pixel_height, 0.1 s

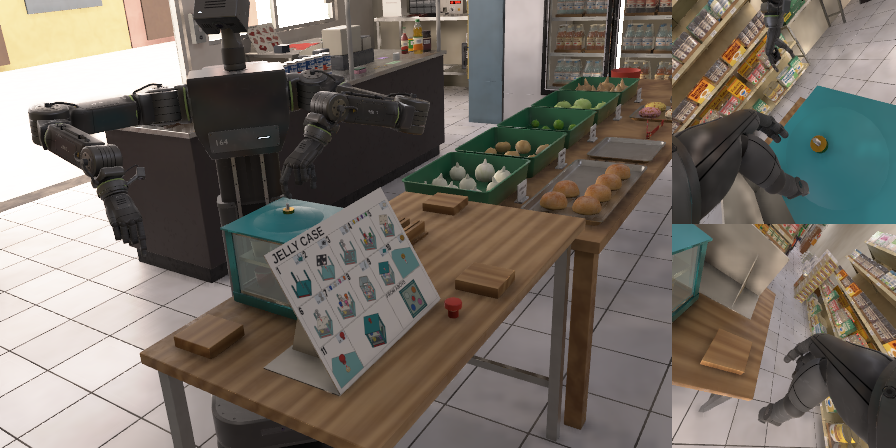R -473 536 1298, 0 100 0, 56 0 -83, 46, tips 12 -1 104, 13 79 106, 5 36 62, -8 33 55, -18 33 50. L -121 483 1446, 0 100 1, 76 0 65, 61, tips 13 -2 105, 20 -74 105, 5 -77 105, -8 -34 55, -18 -33 50. Base. Camera 763, -3 37 93, 100 8 0

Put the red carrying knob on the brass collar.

R136245228500500500501t500500500i500500500m500500500r500500500l500500500 L321178308500481499494t500497500i500502500m500503500r500501499l500500500 B500500500
